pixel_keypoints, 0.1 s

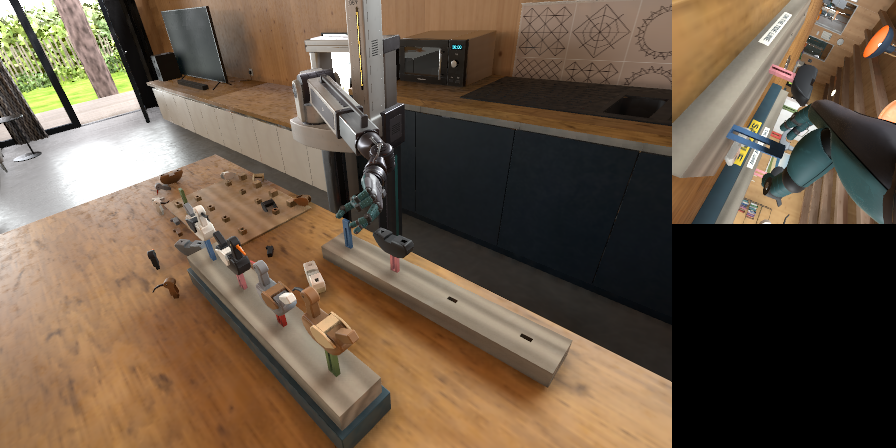R 31 -9 928, -78 61 -14, 45 39 -80, 65, tips 15 6 122, 24 89 123, 6 83 123, -9 31 78, -18 32 70. Base. Camera 1541, -11 -83 -54

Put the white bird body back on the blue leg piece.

R545447470504483486514502494t500508500i500490500m500495500r500500499l500500501 B500500500
